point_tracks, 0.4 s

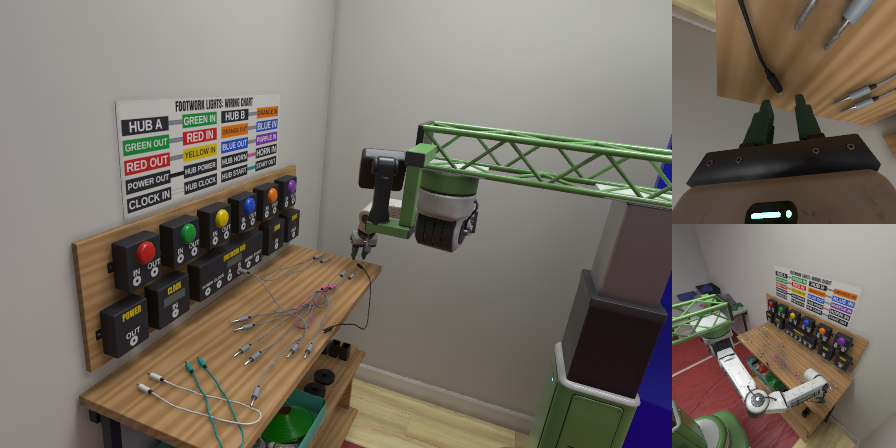R 91 126 1793, -18 71 68, -97 0 -26, 32. Base. Camera 753, 9 -94 -33
0: (364.3, 233.7, 1.711)
1: (363.7, 254.2, 1.800)
2: (351.4, 254.4, 1.786)
base: (0.000, 0.000, 0.000)

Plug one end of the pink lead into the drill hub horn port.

0: (367.7, 238.5, 1.711)
1: (365.4, 258.6, 1.800)
2: (353.6, 259.4, 1.781)
